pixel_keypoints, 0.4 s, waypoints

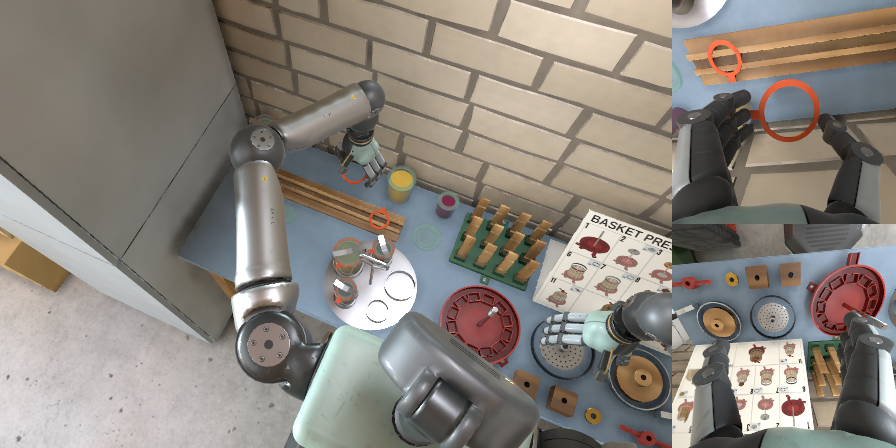R 499 243 1007, 1 42 91, -91 -36 18, 126, tips 0 -75 145, 23 74 147, 0 74 147, -23 74 147. L 60 -148 1340, 1 42 91, -81 -53 25, 78, tips 0 50 145, 23 -45 147, 0 -46 147, -23 -45 147. Base. Camera 1291, -1 -41 -91

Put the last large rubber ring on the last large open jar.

R775659500783701500710657500 L552380494531411490564426498t500498500i500502500m500503500r500503500
